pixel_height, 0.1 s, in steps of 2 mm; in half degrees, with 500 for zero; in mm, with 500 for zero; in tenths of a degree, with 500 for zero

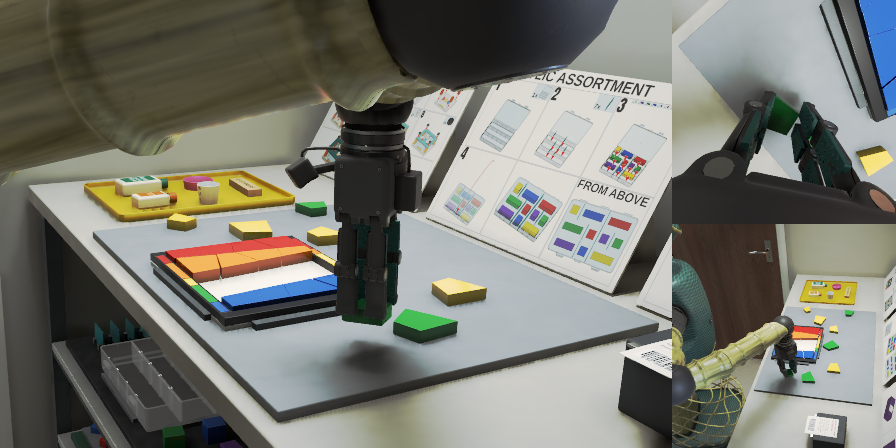R 42 308 848, 1 100 0, 31 0 95, 32. Base. Camera 1236, 1 27 96, 100 -3 0

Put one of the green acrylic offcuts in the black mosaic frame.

R356263472497476499491 B500500500
